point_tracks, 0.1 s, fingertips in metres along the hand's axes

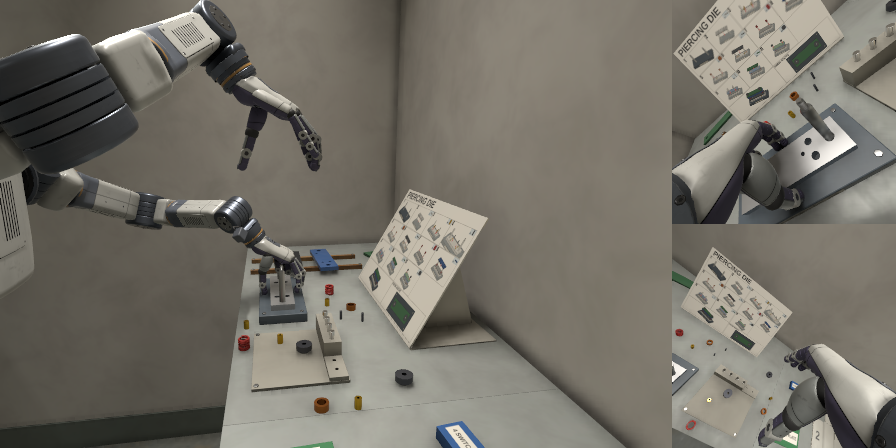R -97 -102 701, 0 98 22, 99 -4 16, 96, tips 15 -12 123, 21 106 124, 4 106 125, -13 107 122, -28 104 102. L -140 164 1062, 2 97 23, -99 6 -16, 67, tips 15 -5 125, 23 -87 125, 6 -87 126, -10 -41 60, -22 -40 54. Base. Camera 1209, 0 -98 -22
0: (275.2, 87.3, 0.675)
1: (242.0, 162.5, 0.691)
2: (311.6, 161.7, 0.710)
3 thumb: (0.015, -0.012, 0.123)
4 index: (0.021, 0.106, 0.124)
5 middle: (0.004, 0.106, 0.125)
6 ring: (-0.013, 0.107, 0.122)
7 little: (-0.028, 0.104, 0.102)
10: (277.6, 242.0, 1.035)
11: (262.9, 288.8, 1.056)
12: (297.3, 285.8, 1.069)
13 thumb: (0.015, -0.005, 0.125)
14 index: (0.023, -0.087, 0.125)
15 middle: (0.006, -0.087, 0.126)
16 ring: (-0.010, -0.041, 0.060)
17 little: (-0.022, -0.040, 0.054)
base: (0.000, 0.000, 0.000)

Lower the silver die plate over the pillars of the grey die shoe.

0: (275.2, 87.1, 0.675)
1: (242.0, 162.3, 0.691)
2: (311.7, 161.5, 0.710)
10: (277.6, 242.1, 1.035)
11: (263.5, 288.8, 1.056)
12: (296.6, 286.0, 1.069)
13 thumb: (0.015, -0.007, 0.125)
14 index: (0.023, -0.086, 0.126)
16 ring: (-0.010, -0.040, 0.064)
17 little: (-0.022, -0.040, 0.058)
